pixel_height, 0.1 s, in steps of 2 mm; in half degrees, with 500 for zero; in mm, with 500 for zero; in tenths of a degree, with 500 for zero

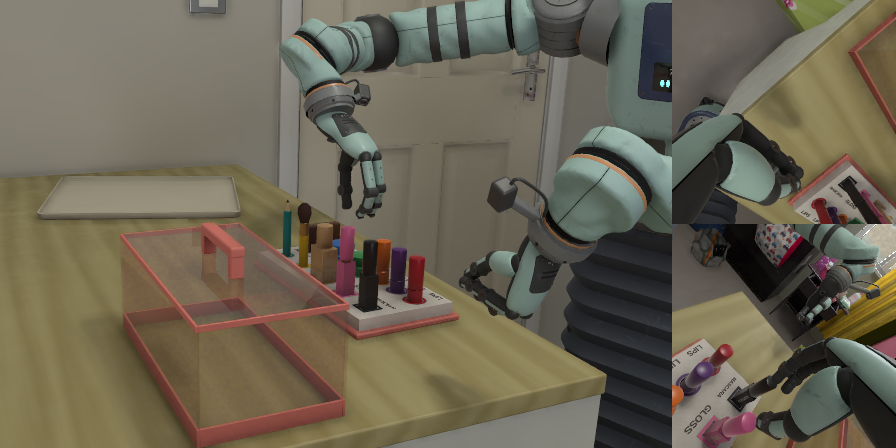R 35 248 977, 0 100 0, 51 0 -86, 29, tips 12 18 105, 21 60 105, 5 60 105. L 150 279 787, -53 25 81, -16 -97 19, 0, tips 10 -33 104, 18 -38 104, 3 -42 105. Base. Camera 1195, 1 27 96, 100 -4 0

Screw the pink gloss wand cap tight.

R354202474500482500501t500500500i500500500m500501500 L470282458t501497499i500498500m500501499 B500500500
